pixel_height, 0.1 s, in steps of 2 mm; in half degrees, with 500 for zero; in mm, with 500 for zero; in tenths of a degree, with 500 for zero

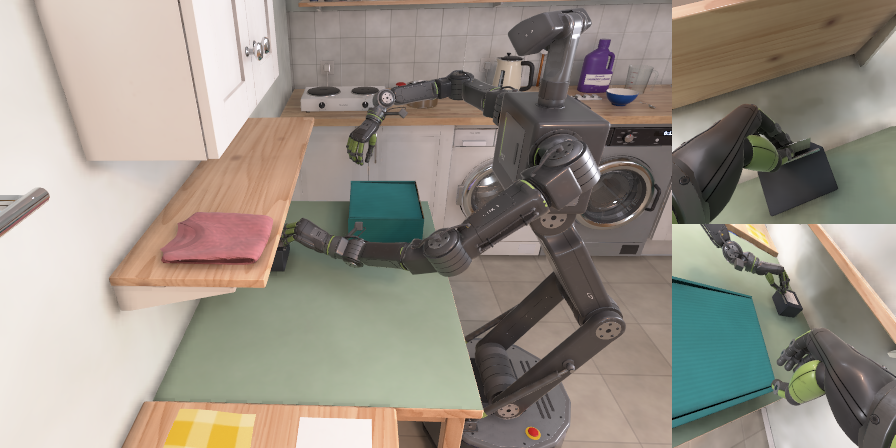R 82 615 1473, -7 100 -7, -68 -10 -73, 21, tips 15 29 124, 21 65 125, 4 65 125, -13 66 122, -28 67 109. L -154 709 1138, -72 49 49, 55 83 -3, 0, tips 15 -41 124, 21 -51 126, 4 -53 125, -13 -51 121, -28 -49 109. Base. Camera 1625, -1 51 86, 100 3 0

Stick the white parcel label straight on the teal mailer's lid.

R363159505500500500501t500500500i500500500m500500499r500499500l500500500 L288232461500500500500t501489496i499508497m500501500r500501500l500500500 B500500500
